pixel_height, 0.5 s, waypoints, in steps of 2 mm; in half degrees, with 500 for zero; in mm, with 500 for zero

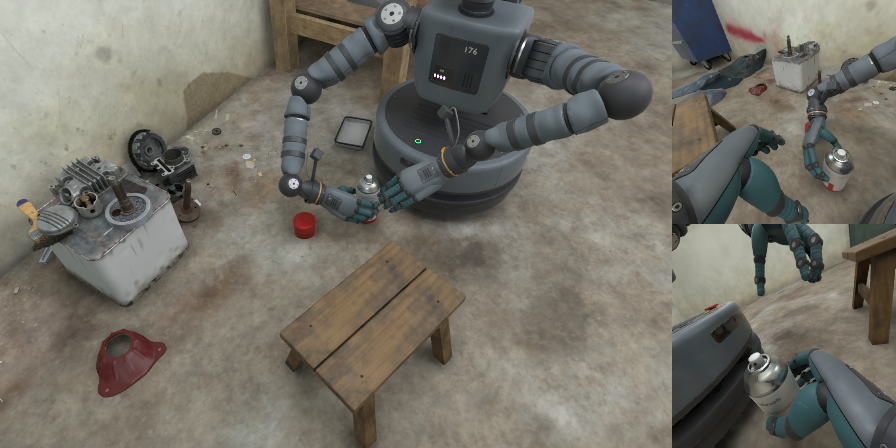R 87 889 863, 64 52 57, 67 0 -74, 61, tips 13 10 125, 21 86 125, 4 86 125, -13 82 122, -27 81 110. L 160 753 763, -19 89 41, 89 -1 45, 92, tips 15 6 124, 21 -100 126, 4 -101 125, -13 -101 122, -28 -100 104. Camera 972, 0 76 65, 100 0 0

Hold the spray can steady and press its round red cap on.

R365197042500500500514t501490500i500507500m500508500r500509500l500508499 L401188109500500500501t500500500i500501500r500499500
